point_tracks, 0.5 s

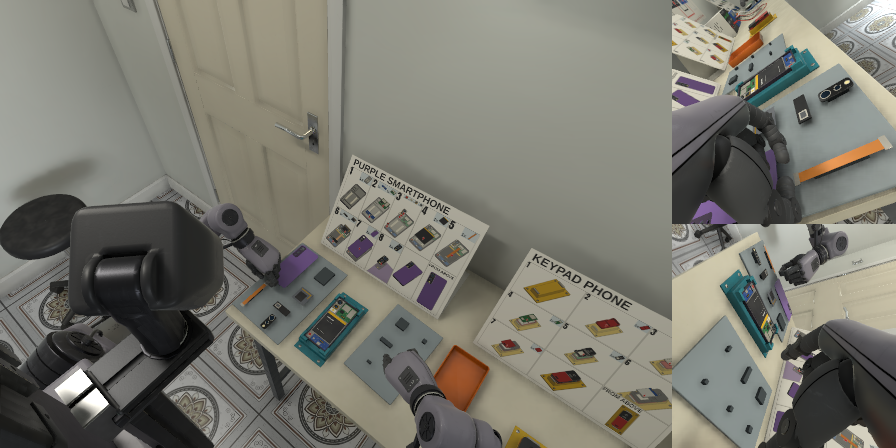R 159 322 879, 34 18 92, -72 -59 38, 72, tips 15 -13 123, 26 105 125, 5 44 74, -11 40 66, -27 38 59. L -199 161 1158, 4 67 74, -86 -35 36, 5, tips 16 -32 107, 22 -60 108, 5 -44 73, -11 -40 65, -27 -38 59. Base. Camera 1021, 1 -64 -76
0: (397.2, 381.5, 0.768)
1: (425.2, 387.0, 0.862)
2: (392.0, 356.3, 0.896)
3: (0.015, -0.013, 0.123)
4: (0.026, 0.105, 0.125)
5: (0.005, 0.044, 0.074)
6: (-0.011, 0.040, 0.066)
7: (-0.027, 0.038, 0.059)
10: (257.8, 253.7, 1.069)
11: (261.9, 277.8, 1.162)
12: (268.9, 281.2, 1.153)
13: (0.016, -0.032, 0.107)
14: (0.022, -0.060, 0.108)
15: (0.005, -0.044, 0.073)
16: (-0.011, -0.040, 0.065)
17: (-0.027, -0.038, 0.059)
base: (0.000, 0.000, 0.000)

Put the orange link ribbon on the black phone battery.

0: (397.2, 381.6, 0.768)
1: (425.2, 387.0, 0.862)
2: (392.1, 356.5, 0.896)
3: (0.016, -0.012, 0.122)
4: (0.026, 0.104, 0.125)
6: (-0.012, 0.040, 0.065)
7: (-0.027, 0.038, 0.060)
10: (259.1, 257.6, 1.083)
11: (262.7, 281.0, 1.177)
12: (270.2, 284.7, 1.167)
13: (0.016, -0.031, 0.108)
14: (0.022, -0.063, 0.110)
15: (0.005, -0.044, 0.074)
16: (-0.011, -0.040, 0.066)
